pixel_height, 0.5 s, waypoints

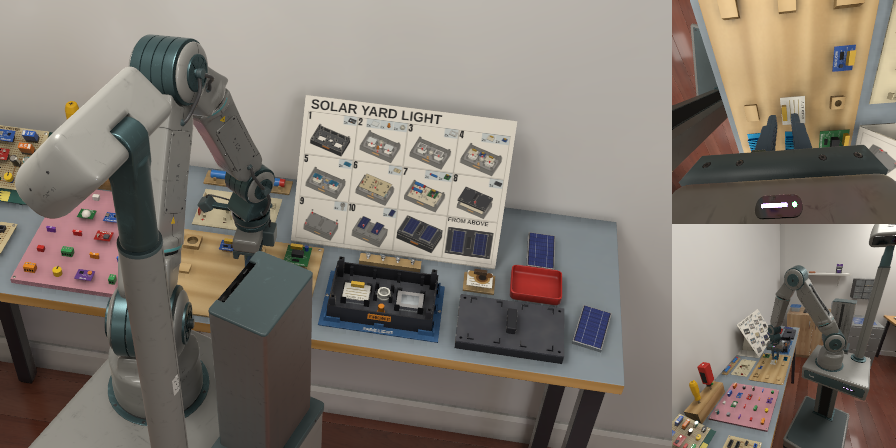R -120 1403 1363, 0 100 -1, 16 1 99, 20. Base. Camera 1453, 2 69 73, 100 -3 0

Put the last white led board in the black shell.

R252275024500500501500 B500500500
